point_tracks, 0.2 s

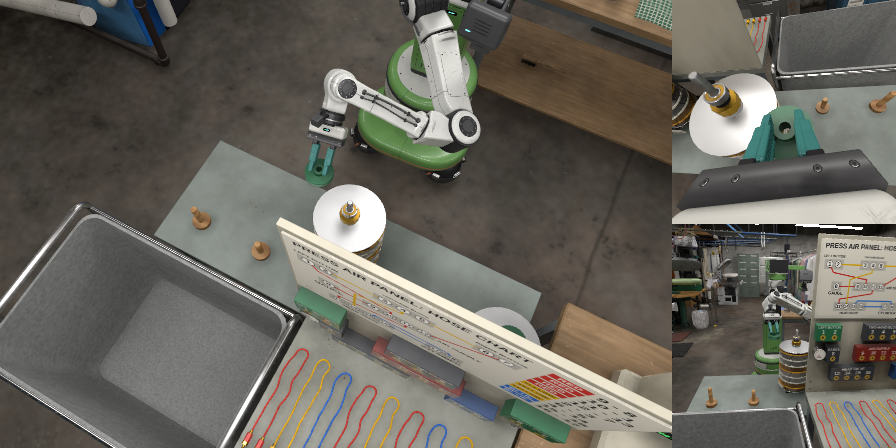R -46 -150 1344, -25 92 30, -94 -30 13, 29. Base. Camera 1548, -1 -37 -93
0: (328.9, 123.5, 1.308)
1: (326.4, 169.9, 1.341)
2: (309.2, 164.6, 1.347)
base: (0.000, 0.000, 0.000)

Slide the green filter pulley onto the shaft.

0: (338.6, 120.6, 1.262)
1: (332.8, 167.5, 1.296)
2: (325.3, 165.7, 1.299)
